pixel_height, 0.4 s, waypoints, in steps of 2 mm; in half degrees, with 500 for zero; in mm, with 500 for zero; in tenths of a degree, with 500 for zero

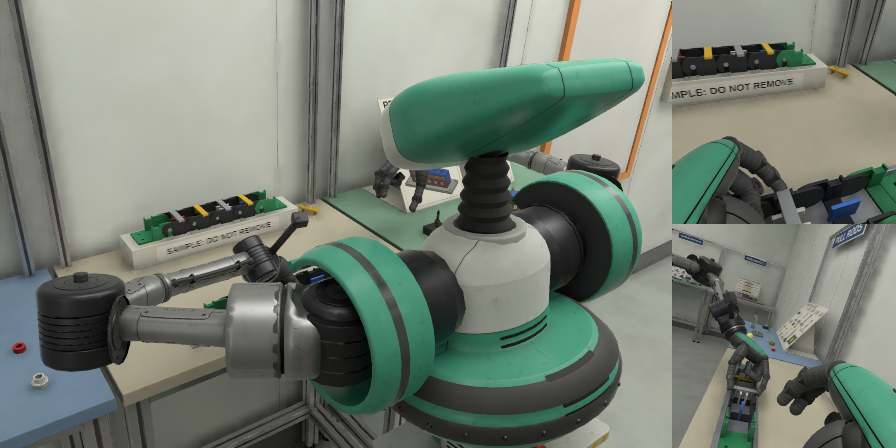R 153 535 1182, -29 80 -53, -84 -47 -26, 69, tips 15 5 125, 23 89 125, 6 89 126, -10 40 66, -22 39 59. L -64 643 1006, 50 79 35, 57 1 -82, 32, tips 16 -14 124, 15 -78 125, 7 -45 63, -10 -42 56, -22 -42 51. Base. Camera 1562, 2 45 89, 100 -4 0

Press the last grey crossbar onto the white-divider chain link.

R397198514t500500500i500500500m500499500r500500500l500500500 L291281460500500500485t499492499i500508499m500500500r500501501l501500501 B500500500
